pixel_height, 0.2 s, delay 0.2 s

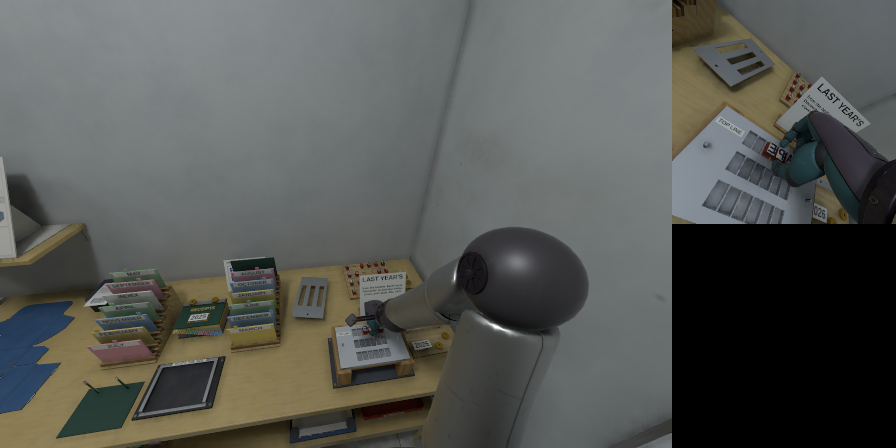R 114 679 437, 1 100 -3, -13 3 99, 12, tips 15 28 124, 15 66 125, 7 43 68, -10 41 61, -22 40 56. Base. Camera 785, 0 54 84, 100 0 0

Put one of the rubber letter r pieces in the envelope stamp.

R371303170500500500501t500499500i500500500m500501505r500500503l500500503 B500500500
